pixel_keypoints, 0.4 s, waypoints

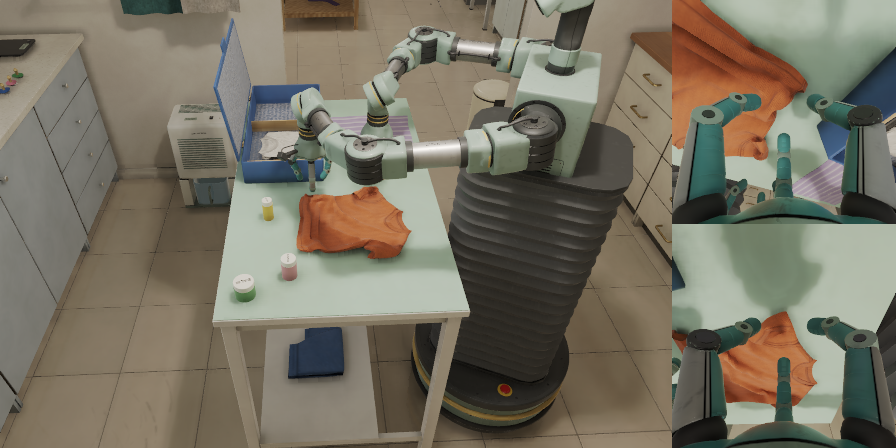R 116 -173 1598, 0 75 67, 88 32 -36, 60, tips 0 -38 147, 33 19 146, -33 19 147. L -70 -128 1550, 1 75 66, -90 -28 33, 59, tips 0 38 146, 33 -19 146, -32 -19 147. Base. Camera 1855, -1 -75 -66

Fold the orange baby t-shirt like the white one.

R539364496523410497550423496t500500500i500500500m500500500 L471381503461427503484438502t500500500i499500500m500500500 B500500500
